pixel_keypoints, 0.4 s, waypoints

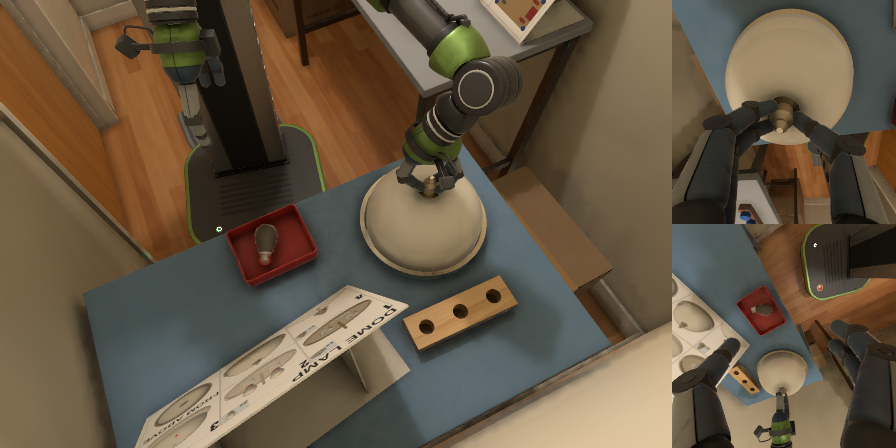R -190 -174 708, 5 46 89, -3 -89 46, 100, tips 0 -59 146, 12 58 147, -12 58 147. L 164 -71 841, 13 46 88, -98 17 6, 13, tips 0 16 145, 12 -15 146, -12 -15 146. Base. Camera 868, -5 -46 -89

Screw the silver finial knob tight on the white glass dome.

R345230499369371502376281498t500501500i500500500m500500500 L598369504589431505597442496t500474486i500518492m500519492 B500500500
